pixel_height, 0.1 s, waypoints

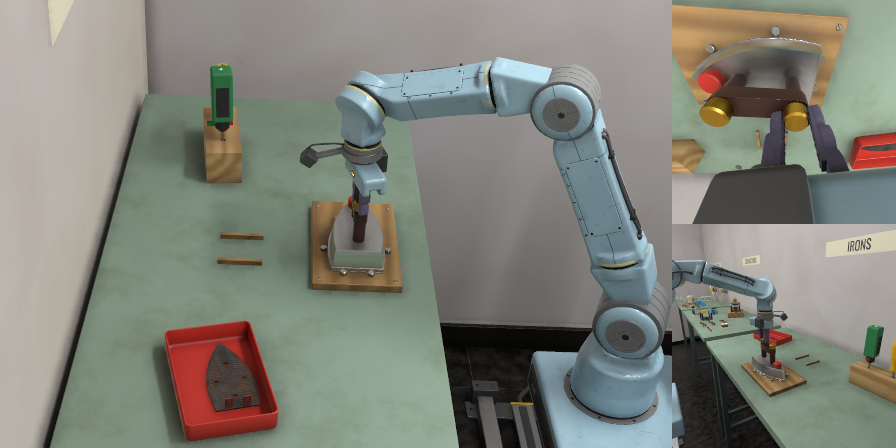R 103 1025 1592, 1 100 0, 29 0 -96, 24. Base. Camera 1165, 3 56 83, 100 -6 0

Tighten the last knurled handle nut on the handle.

R361197141501553501476 B500500500
